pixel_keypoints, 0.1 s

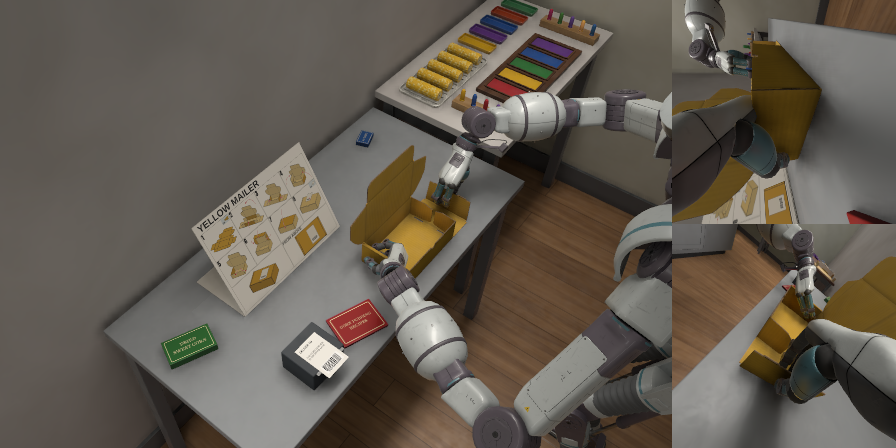R 346 -80 2040, -7 66 75, -64 55 -54, 14, tips 22 43 152, 30 75 154, 6 78 154. L 103 101 1903, -61 0 79, -62 62 -48, 4, tips 17 -48 151, 29 -71 153, 6 -73 154. Base. Camera 1528, 0 -66 -75

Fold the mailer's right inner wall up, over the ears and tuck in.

R620418503613457500608462502t500506498i500496499m500497499 L563558505533557506536552503t507478492i500515494m501507497 B500500500
